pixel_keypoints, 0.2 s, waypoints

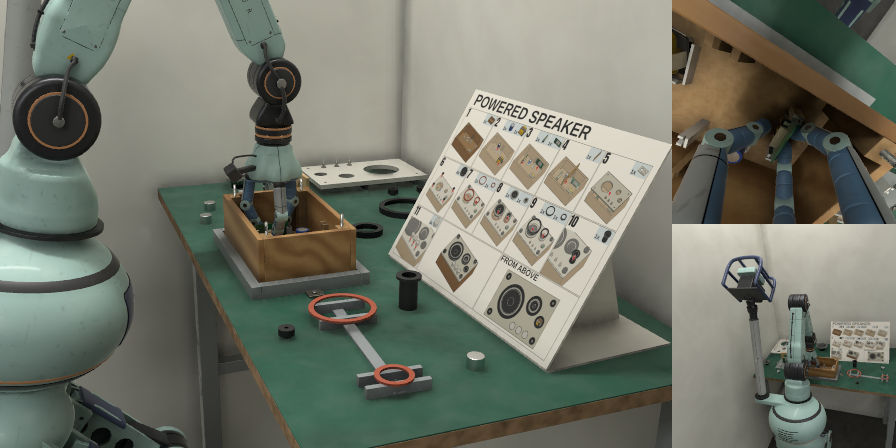R -106 8 1377, -3 94 34, -33 -33 89, 20, tips 0 -26 148, 12 8 147, -11 7 145. Base. Camera 481, 0 -95 -32

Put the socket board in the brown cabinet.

R437379494439490492433477496t500497500i504502501m495503502 B500500500
